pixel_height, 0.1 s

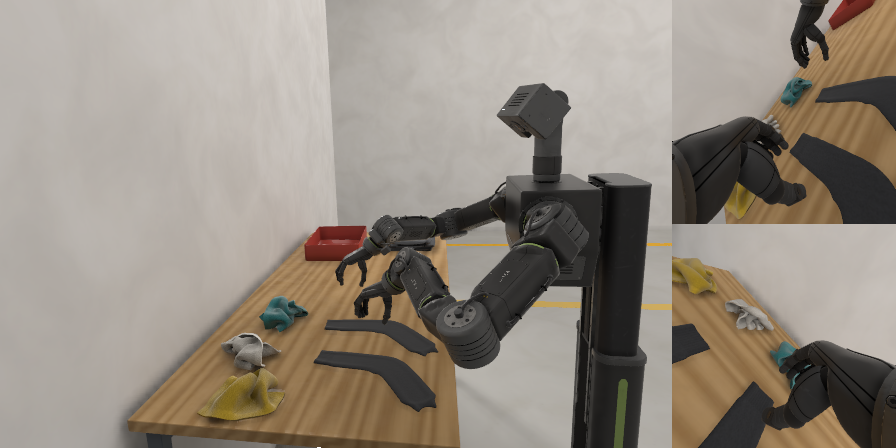R 20 516 1442, -14 99 1, -99 -14 4, 48, tips 12 9 105, 18 69 105, 4 70 105, -10 70 102, -23 71 92. L 71 517 1180, -12 99 8, 77 14 -62, 48, tips 12 -9 105, 18 -69 105, 3 -69 105, -11 -70 102, -23 -71 92. Base. Camera 676, -1 22 98, 100 6 0

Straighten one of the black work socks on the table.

R346287139499504496499t500500500i500500500m500499500r500500500 L385317139498510498499t500500500i500499500m500501500r500500500l500500500 B500500500
